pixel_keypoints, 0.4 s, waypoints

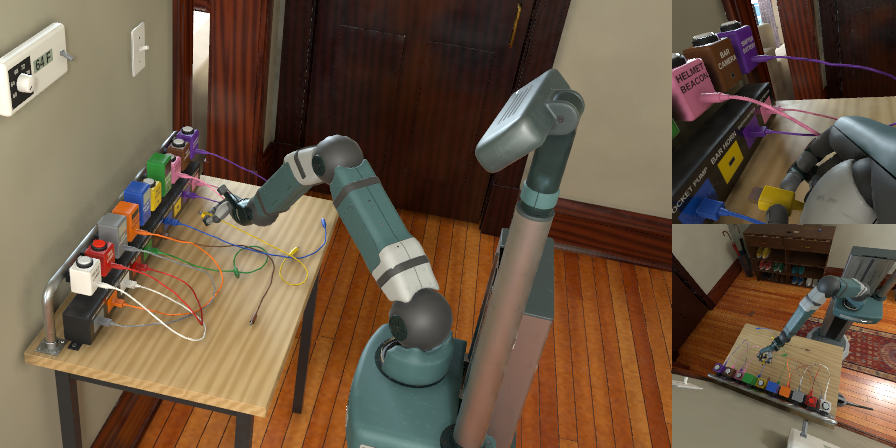R -325 -15 2038, -83 39 39, 20 -45 87, 5, tips 18 32 107, 18 60 108, 6 45 63. Base. Camera 1216, 11 -83 -55

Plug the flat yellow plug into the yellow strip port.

R400462505361494505363489502t501510495i502490495m500500500 B500500500
